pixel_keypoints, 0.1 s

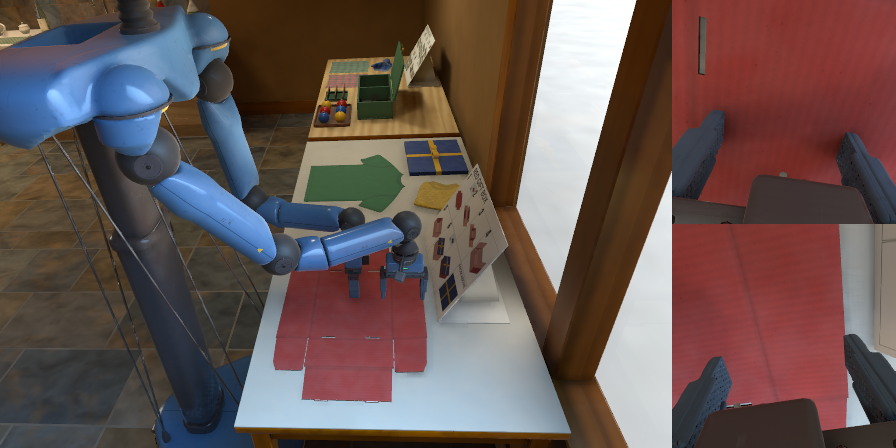R 182 188 1303, 4 82 57, 100 1 -9, 94. L 57 175 1440, 6 82 56, -6 57 -82, 94. Base. Camera 974, -6 -82 -56

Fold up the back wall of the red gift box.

R572550512549599511590601511 L516541504517609501518568506 B500500500
